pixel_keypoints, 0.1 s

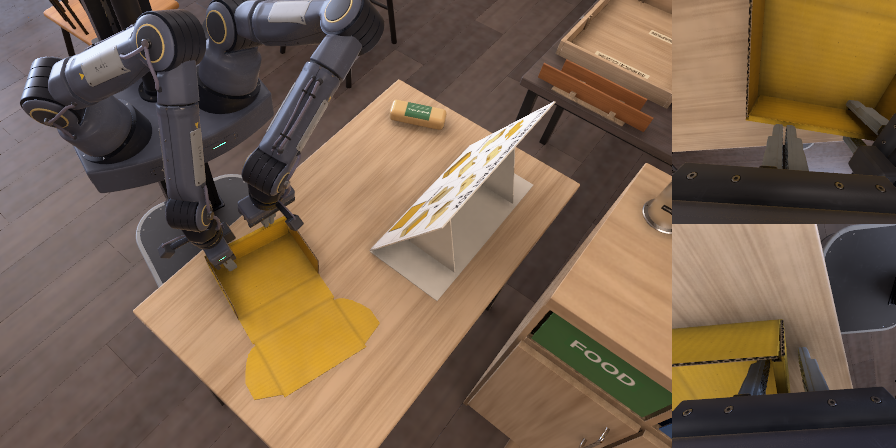R -248 79 1213, 14 45 88, -53 -72 45, 34. L -152 -9 1177, -11 38 92, -80 52 -31, 3. Base. Camera 1086, 0 -53 -85

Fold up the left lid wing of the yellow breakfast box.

R370509487 L434462492427503490442489495 B500500500
